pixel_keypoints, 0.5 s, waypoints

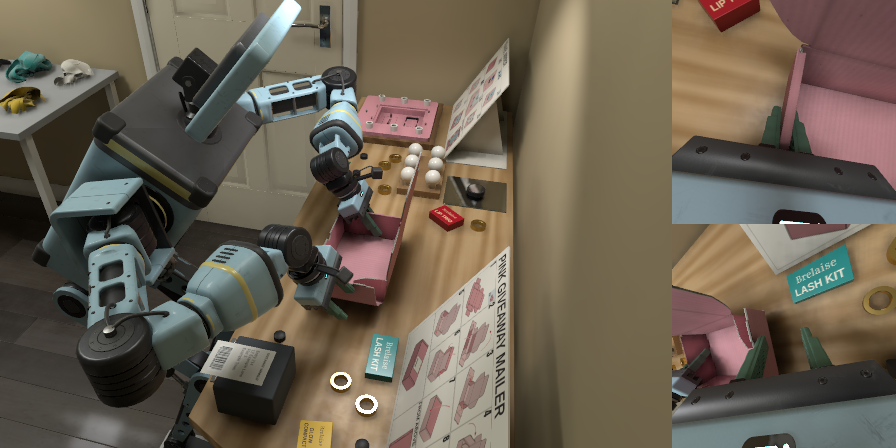R 15 151 1057, 49 55 68, -26 83 -49, 47. L 104 13 1359, 57 73 38, -27 60 -75, 11. Base. Camera 844, 0 -80 -59

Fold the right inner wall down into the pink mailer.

R481538588523545577514605574 L513456503540513504541504500 B500500500
